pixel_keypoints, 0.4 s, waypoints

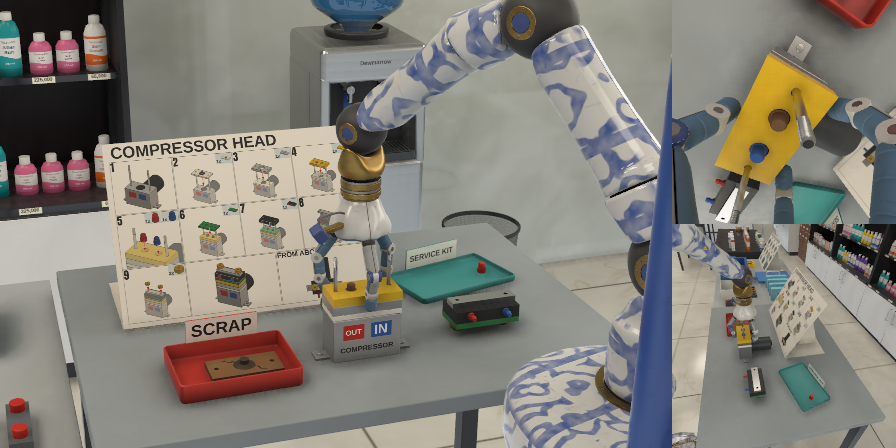R 35 97 1692, 0 93 37, -30 -35 89, 84, tips 0 -51 147, 43 25 147, -43 25 147. Base. Camera 797, 1 -93 -36

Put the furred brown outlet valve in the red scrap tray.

R523460494533591496512553494t500500500i501501500m500500500 B500500500
